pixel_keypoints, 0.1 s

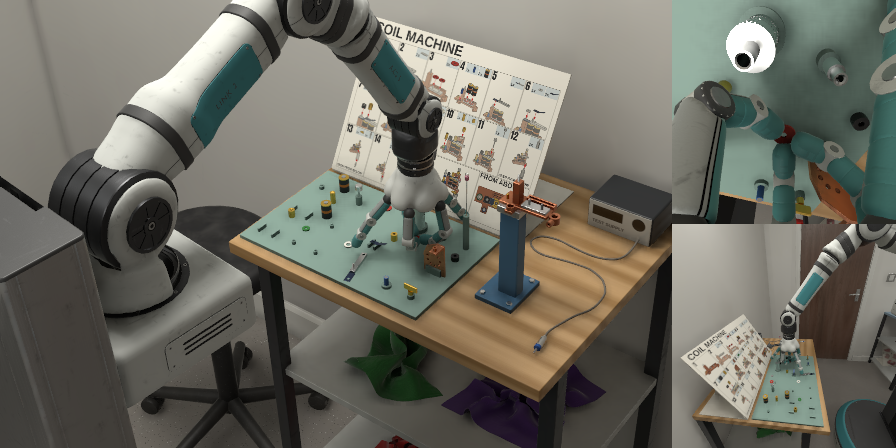R 139 28 1869, 6 81 59, 31 55 -78, 12, tips 0 -14 132, 100 -33 140, 8 11 132, -8 11 132, -98 -32 141. Base. Camera 1162, -6 -80 -59

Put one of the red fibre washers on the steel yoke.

R579398483578483481582493486t500504497i500500500m498497497r501497498l503501502 B500500500
